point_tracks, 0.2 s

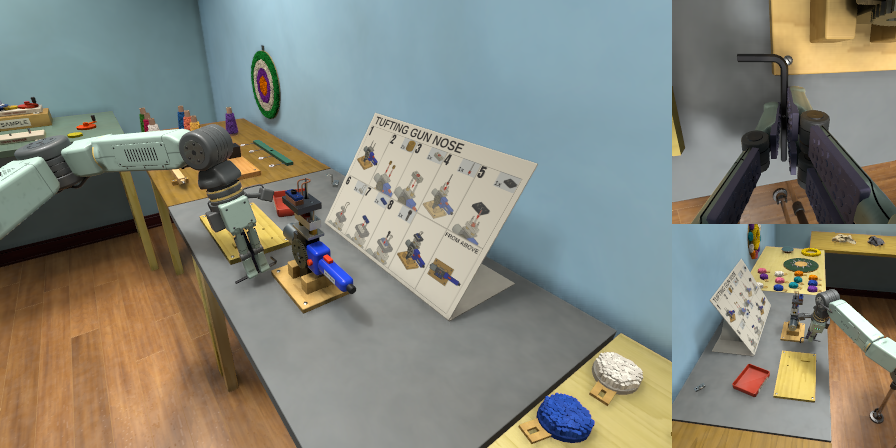R -161 83 741, 27 89 37, 50 20 -84, 5. Base. Camera 476, 0 -87 -49
0: (232.3, 210.5, 0.697)
1: (252.5, 262.8, 0.752)
2: (256.4, 266.4, 0.731)
base: (0.000, 0.000, 0.000)

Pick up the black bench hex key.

0: (236.0, 213.2, 0.704)
1: (256.0, 265.6, 0.755)
2: (259.5, 268.4, 0.738)
